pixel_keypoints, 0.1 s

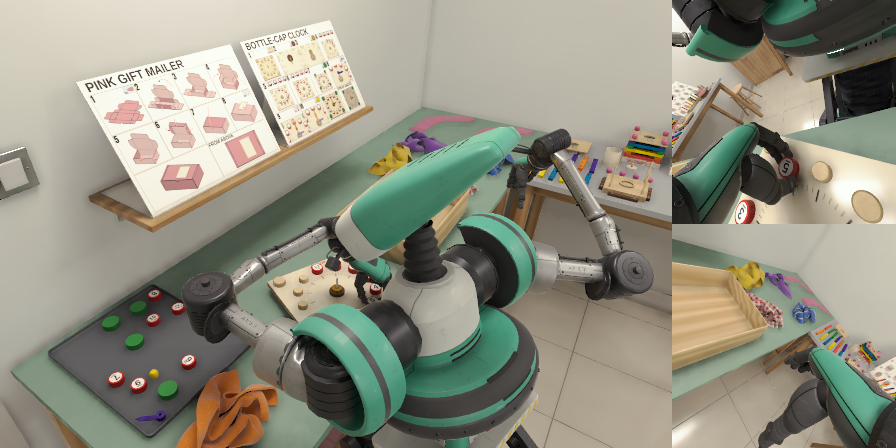R 499 -84 1259, -3 84 54, 11 -54 84, 96, tips 15 -12 123, 21 106 124, 4 106 125, -13 107 122, -28 104 102. L 92 189 1126, 0 84 55, -99 -10 14, 22, tips 14 -27 124, 24 -64 126, 6 -64 125, -10 -43 56, -22 -42 51. Base. Camera 824, 1 -84 -55

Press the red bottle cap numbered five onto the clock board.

R688394500t500500500 L538555500530612499541614501t502485496i499508498m500507498r500500500l501501500 B500500500
